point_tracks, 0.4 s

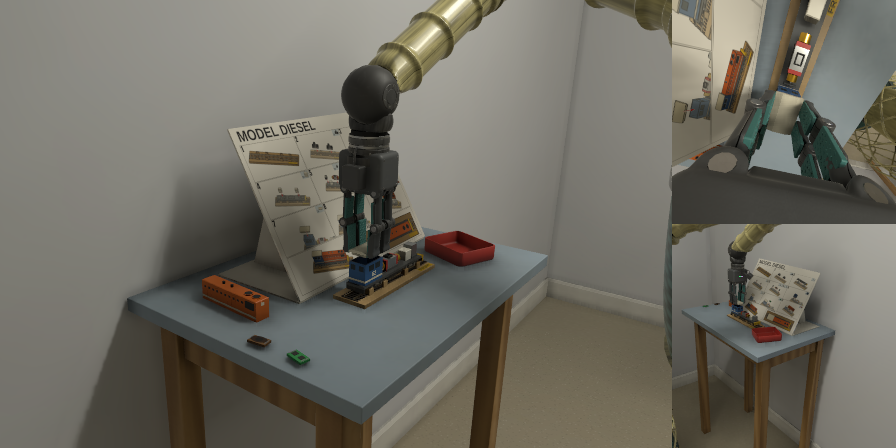R 50 27 918, -1 95 30, 80 19 -58, 33. Camera 395, 1 -95 -30
0: (367.5, 166.6, 0.882)
1: (352.4, 236.4, 0.933)
2: (379.4, 243.0, 0.903)

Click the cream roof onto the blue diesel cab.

0: (367.2, 170.0, 0.883)
1: (354.3, 239.9, 0.932)
2: (376.9, 245.6, 0.906)
